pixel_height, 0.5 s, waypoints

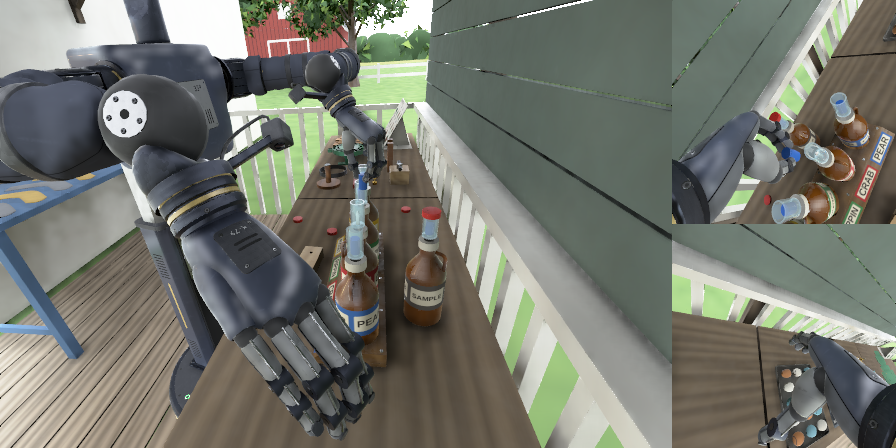R -51 236 192, 0 100 0, 76 0 -65, 96, tips 15 -26 115, 21 120 115, 4 120 116, -13 121 113, -28 116 93. L 44 231 638, 0 100 1, -79 0 62, 13, tips 15 -32 124, 24 -60 125, 7 -60 125, -10 -41 61, -22 -39 56. Base. Camera 583, -3 48 88, 100 6 0

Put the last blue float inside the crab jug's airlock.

R295351347t500500500r500500500l500501499 L356183339500507500487t500495498i500502500m500503499r500500500l500500500 B500500500
